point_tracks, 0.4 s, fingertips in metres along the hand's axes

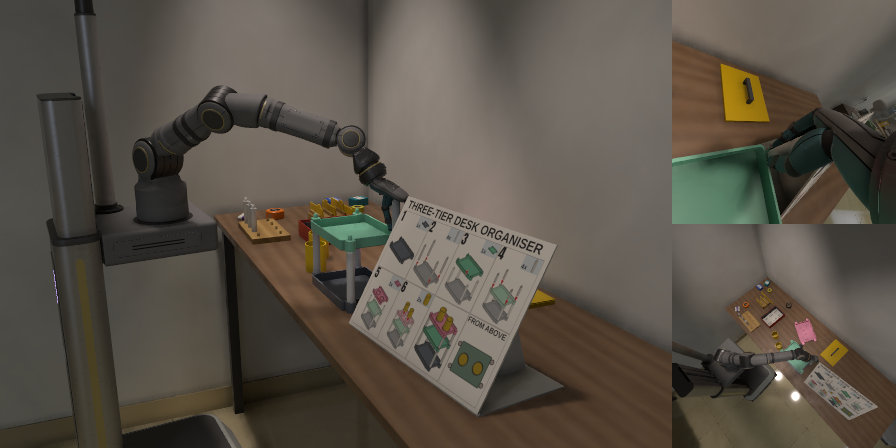R 137 7 1481, 2 97 26, 88 11 -46, 10, tips 13 26 104, 18 48 105, 3 49 105. Base. Camera 580, -2 -97 -26
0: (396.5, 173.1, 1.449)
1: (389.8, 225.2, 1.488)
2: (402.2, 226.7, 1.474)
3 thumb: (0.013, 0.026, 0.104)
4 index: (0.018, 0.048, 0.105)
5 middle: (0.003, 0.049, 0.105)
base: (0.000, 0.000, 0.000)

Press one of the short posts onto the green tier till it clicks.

0: (396.3, 172.7, 1.450)
1: (389.7, 224.8, 1.488)
2: (402.3, 226.3, 1.474)
3 thumb: (0.013, 0.026, 0.105)
4 index: (0.018, 0.049, 0.105)
5 middle: (0.003, 0.051, 0.105)
